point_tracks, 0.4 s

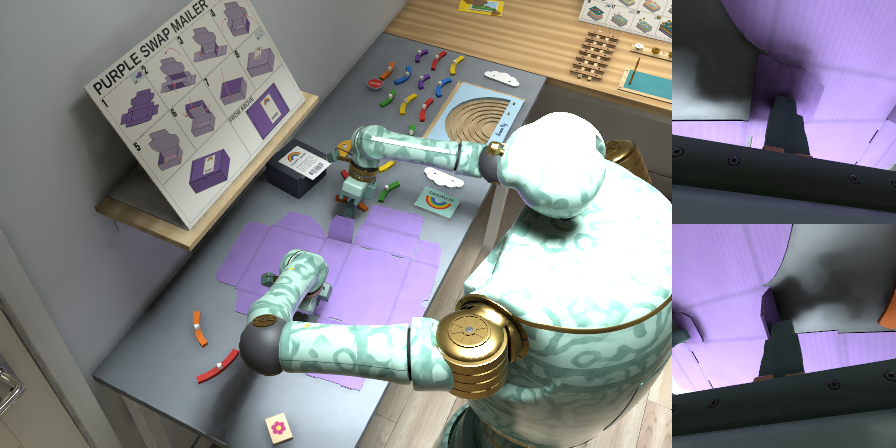R 28 -12 1652, -25 83 50, 35 -41 84, 0. L -48 170 1535, 8 38 92, 31 -89 34, 0. Base. Camera 1272, -1 -67 -74
0: (359.8, 175.2, 1.591)
1: (345.3, 219.6, 1.643)
2: (348.0, 216.3, 1.660)
10: (307.3, 282.9, 1.424)
11: (315.1, 294.6, 1.538)
12: (312.2, 302.8, 1.531)
base: (0.000, 0.000, 0.000)

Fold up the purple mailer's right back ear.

0: (347.1, 200.8, 1.582)
1: (337.1, 246.1, 1.632)
2: (339.7, 242.3, 1.649)
10: (307.3, 284.4, 1.427)
11: (315.1, 296.0, 1.541)
12: (312.2, 304.2, 1.534)
